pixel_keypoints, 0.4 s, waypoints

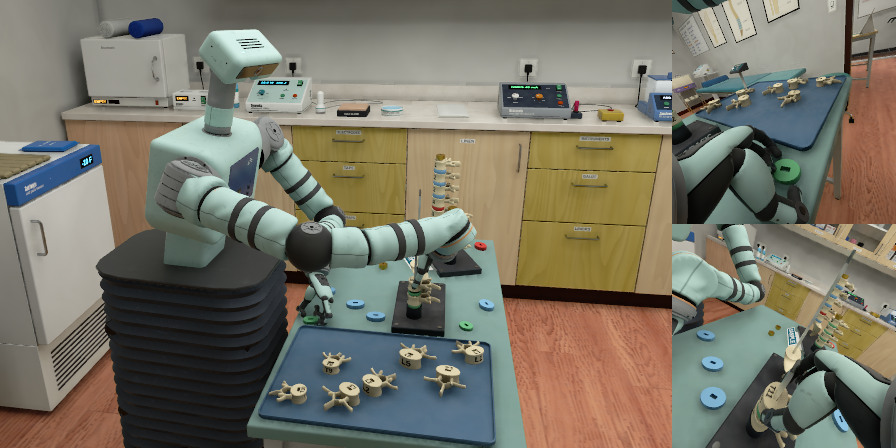R 179 123 1379, -33 85 42, 22 -36 91, 20, tips 14 16 104, 13 60 105, 5 38 52. L -59 225 1424, -36 93 0, -68 -26 69, 27, tips 13 -12 90, 13 -66 91, 5 -36 62. Base. Camera 724, -1 -93 -36

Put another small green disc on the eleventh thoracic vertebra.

R601516502579588506580581496t500518496i502482495m500500500 L492572500466639502481652498t500499500i500500500m500500500 B500500500
